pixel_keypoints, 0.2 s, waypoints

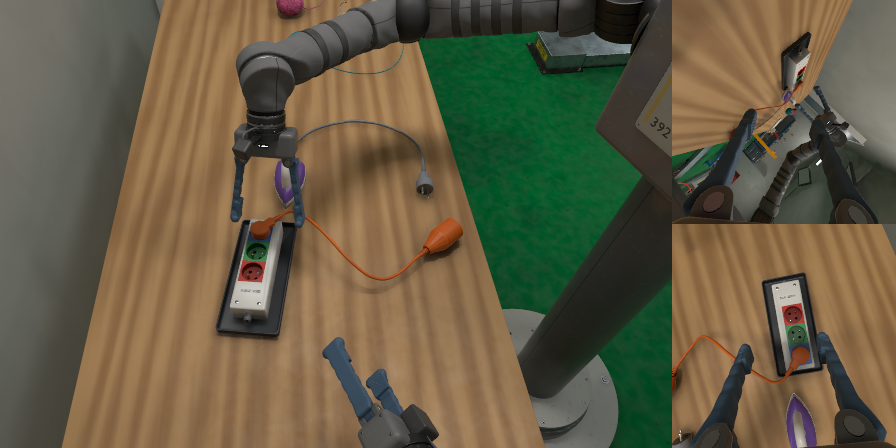R -123 -16 912, -5 88 47, -99 -9 7, 100. L 30 200 704, -32 -43 84, -62 -58 -53, 85. Camera 845, -1 -60 -80

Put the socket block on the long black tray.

R435379494469478494404470495 L556813500
